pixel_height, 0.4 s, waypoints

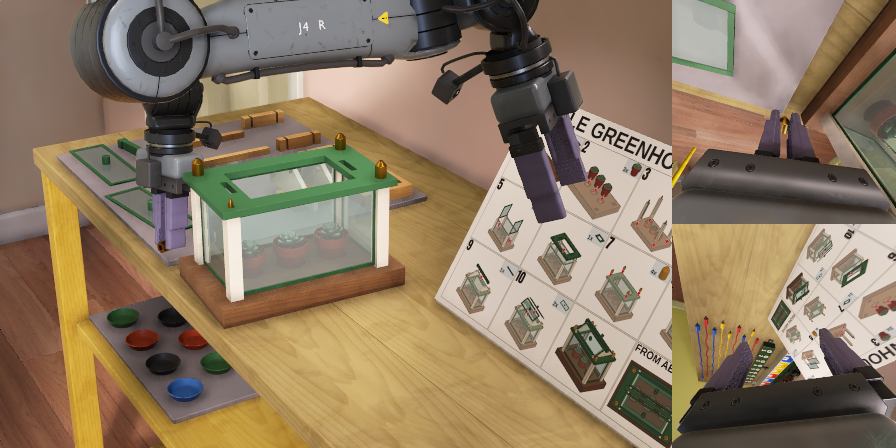R 229 427 1011, 35 92 -15, 39 0 92, 94. L -232 646 1360, -3 98 -20, 71 -12 -70, 14. Base. Camera 688, 0 42 91, 100 0 0

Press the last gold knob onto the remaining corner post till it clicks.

R559189261 L153204096484514456486
